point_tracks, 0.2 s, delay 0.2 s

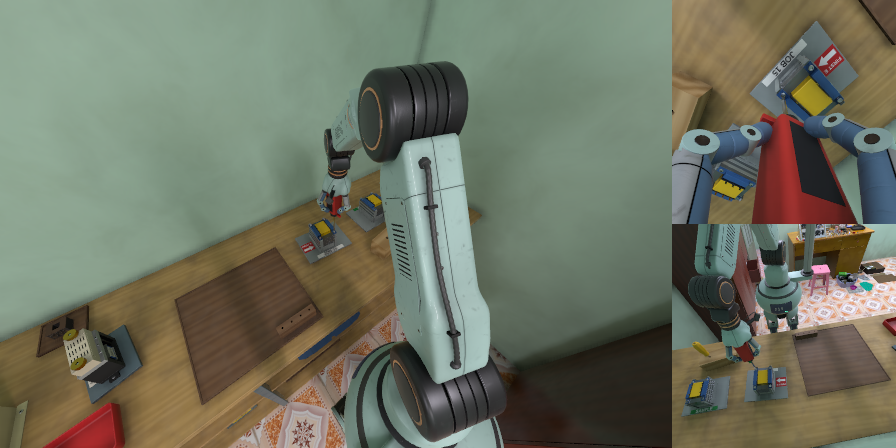R -2 -58 795, -5 64 76, -71 -56 42, 36, tips 0 -20 144, 25 14 145, -26 14 146. Base. Camera 768, 0 -68 -73
0: (336.1, 179.8, 0.703)
1: (340.1, 210.8, 0.783)
2: (328.8, 202.5, 0.807)
3: (0.000, -0.020, 0.144)
4: (0.025, 0.014, 0.145)
5: (-0.026, 0.014, 0.146)
base: (0.000, 0.000, 0.000)

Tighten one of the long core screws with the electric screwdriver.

0: (335.8, 183.9, 0.714)
1: (338.3, 212.8, 0.798)
2: (330.2, 206.7, 0.815)
3: (0.000, 0.000, 0.133)
4: (-0.007, -0.004, 0.126)
5: (0.007, -0.003, 0.126)
